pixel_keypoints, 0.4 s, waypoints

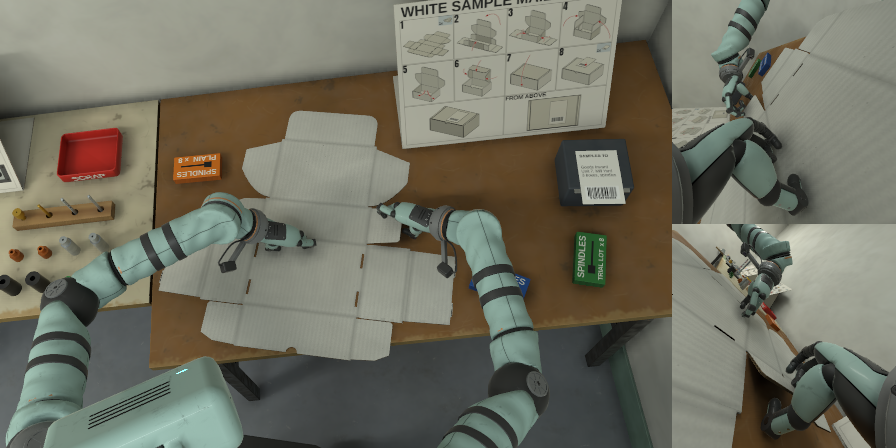R 113 0 1297, -30 18 93, -80 -58 -15, 25, tips 13 13 91, 13 65 91, 5 37 62. L -87 48 1307, 11 29 95, -99 6 10, 26, tips 14 -13 91, 13 -66 92, 5 -36 62. Base. Camera 1189, -9 -43 -90

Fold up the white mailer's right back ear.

R569473495554501495538484496t501500500i500500500m500500499 L445513509446539508466537508t503499502i500499502m500500499 B500500500
